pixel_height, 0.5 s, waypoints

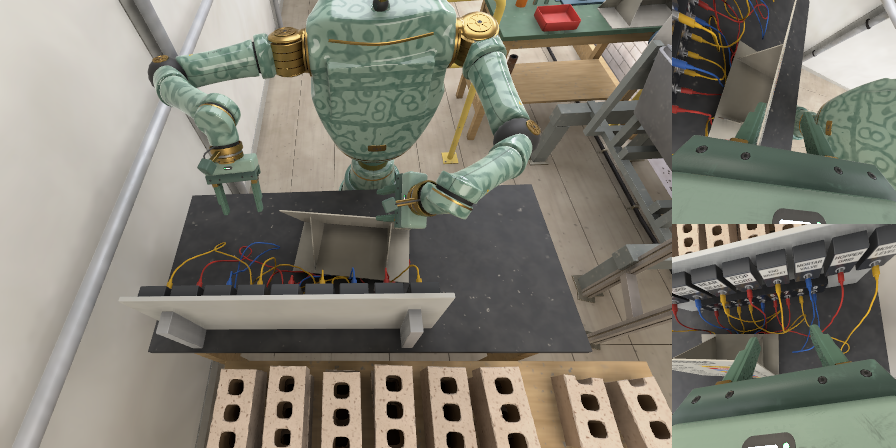R -266 627 424, 4 87 -50, -100 1 -6, 70. L 63 632 419, -53 74 41, 7 -45 89, 50. Base. Camera 969, -6 86 51, 100 7 0

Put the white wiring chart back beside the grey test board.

R242206342 L359215281499504504500 B500500500
